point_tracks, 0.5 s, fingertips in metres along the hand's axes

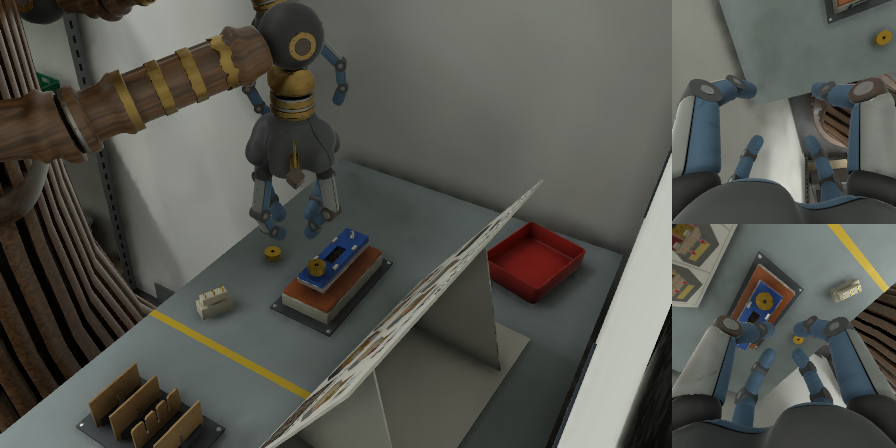R -62 -7 940, -2 80 60, -76 -41 51, 43, tips 0 -32 178, 32 0 179, 0 31 179, -32 -1 179. L -60 -220 1149, 27 82 51, -7 54 -84, 108, tips 0 64 179, 64 0 179, 0 -64 179, -64 0 179. Base. Camera 1485, 2 -80 -60
0: (292.5, 149.1, 0.868)
1: (309.5, 227.1, 0.924)
2: (278.8, 210.2, 0.956)
3 thumb: (0.000, -0.032, 0.178)
4 index: (0.032, 0.000, 0.179)
5 middle: (0.000, 0.031, 0.179)
6 ring: (-0.032, -0.001, 0.179)
10: (281.6, 40.0, 1.088)
11: (297.8, 117.2, 1.095)
12: (306.1, 90.3, 1.202)
13 thumb: (0.000, 0.064, 0.179)
14 index: (0.064, 0.000, 0.179)
15 middle: (0.000, -0.064, 0.179)
16 ring: (-0.064, 0.000, 0.179)
base: (0.000, 0.000, 0.000)

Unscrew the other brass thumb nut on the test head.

0: (316.0, 182.1, 0.843)
1: (329.0, 262.3, 0.895)
2: (302.7, 240.4, 0.934)
5 middle: (0.000, 0.032, 0.179)
10: (281.7, 40.2, 1.088)
11: (298.0, 117.4, 1.095)
12: (306.3, 90.4, 1.202)
